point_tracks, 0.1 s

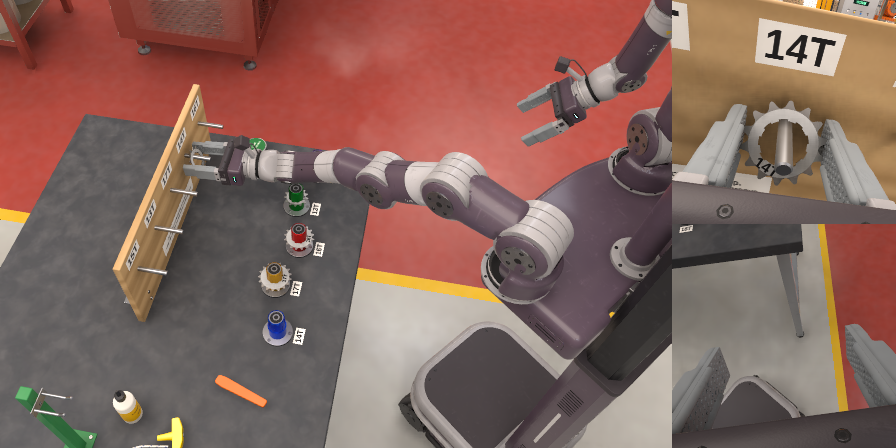R 422 -225 1432, -73 36 59, 7 -81 58, 94. L -319 -147 1456, -99 -10 14, 16 -80 58, 59. Base. Camera 1252, 3 -57 -82
0: (577.2, 95.8, 1.362)
1: (528.5, 140.4, 1.399)
2: (523.4, 103.4, 1.465)
10: (244.7, 162.5, 1.439)
11: (198.1, 145.0, 1.478)
12: (188.0, 171.1, 1.433)
base: (0.000, 0.000, 0.000)

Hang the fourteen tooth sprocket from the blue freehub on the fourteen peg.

0: (577.2, 95.8, 1.362)
1: (528.4, 140.3, 1.399)
2: (523.4, 103.3, 1.465)
10: (244.6, 162.4, 1.439)
11: (197.4, 146.6, 1.475)
12: (188.6, 169.3, 1.436)
